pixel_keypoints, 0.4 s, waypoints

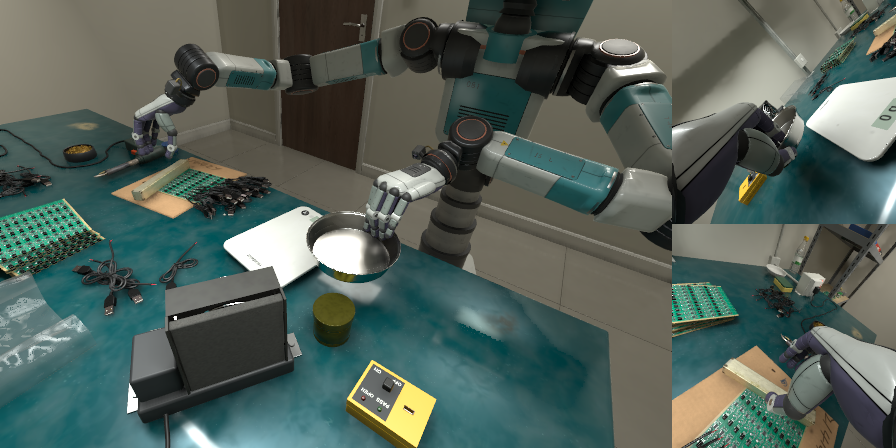R -429 -173 780, -10 93 36, -99 -13 6, 48, tips 15 16 122, 21 79 123, 4 79 123, -12 79 120, -28 81 107. L 68 7 571, -39 88 27, 77 14 63, 0, tips 20 -45 121, 21 -59 122, 6 -51 123, -12 -50 119, -27 -58 107. Camera 428, 7 -82 -57

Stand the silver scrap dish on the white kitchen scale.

R315310500336393500306387500t500500500i500500500m500500500r500500500l500500500 L520382584499474576491471578t496462473i498522491m500514492r500504498l500498500
